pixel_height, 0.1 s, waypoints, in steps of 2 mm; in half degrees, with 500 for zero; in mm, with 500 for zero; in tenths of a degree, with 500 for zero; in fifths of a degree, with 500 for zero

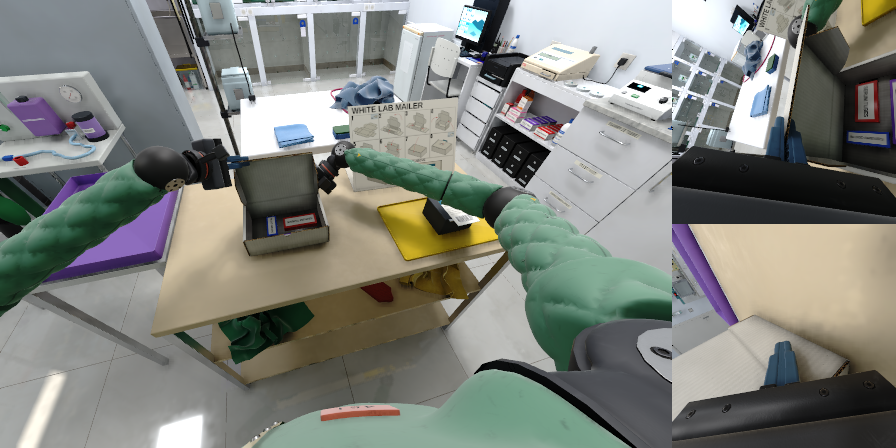R -118 575 646, -71 58 -40, 57 80 15, 0. L -246 374 568, 44 43 79, 13 84 -53, 2. Base. Head -14 47. Camera 1443, 0 74 67, 100 0 0

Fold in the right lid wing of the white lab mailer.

R301197434500500500501 L243165529543500510498 B500500500 E502499
